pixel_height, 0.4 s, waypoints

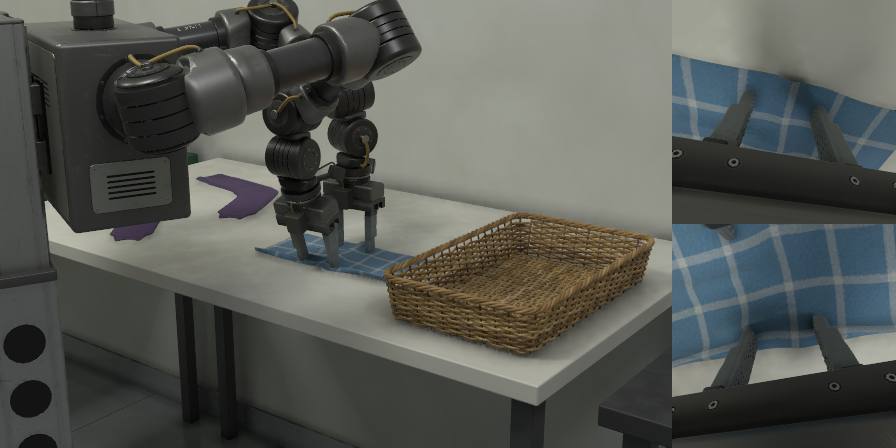R -42 574 1724, 18 95 26, 82 0 -58, 59. L 25 576 1808, 0 100 0, 82 0 -58, 60. Base. Camera 590, 0 29 96, 100 2 0

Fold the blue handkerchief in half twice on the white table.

R316258013499500500484 L352244011500500501480
